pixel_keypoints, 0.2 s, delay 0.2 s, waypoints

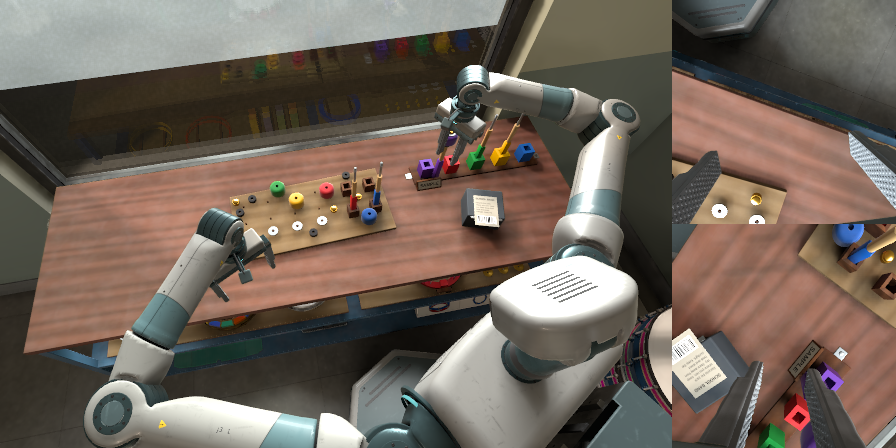R 328 -203 1157, 1 49 87, -65 -66 38, 42. L -221 139 985, 1 49 87, -77 55 -31, 128. Base. Camera 1176, -1 -49 -87

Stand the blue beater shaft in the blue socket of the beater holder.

R577354475579409475561387479 L401551500387608500436555500 B500500500
